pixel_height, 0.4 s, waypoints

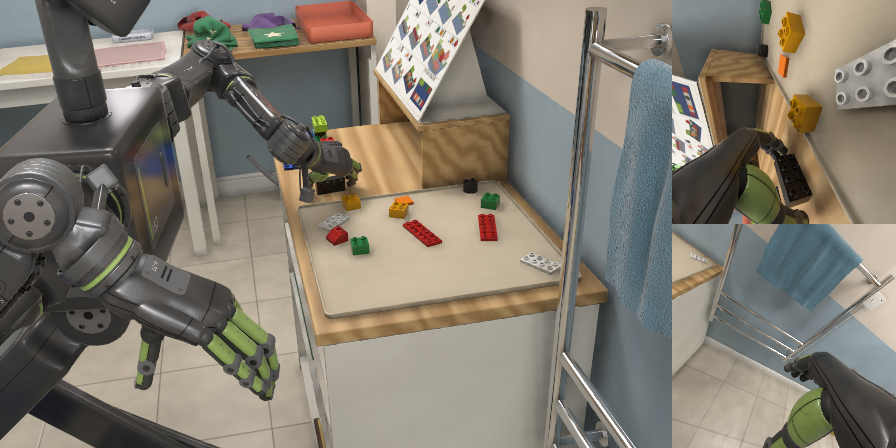R -153 436 535, 0 100 0, 100 0 0, 96, tips 15 -12 123, 21 106 124, 4 106 125, -13 107 122, -28 104 102. L -56 654 1436, -18 72 67, -97 -2 -25, 76, tips 15 -1 125, 23 -91 125, 6 -92 126, -10 -40 66, -21 -39 60. Base. Camera 679, -3 47 88, 100 6 0

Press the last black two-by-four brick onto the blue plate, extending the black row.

R204374243 L329182022501500500486t500494500i500509500m500508500r500500499l500500500 B500500500
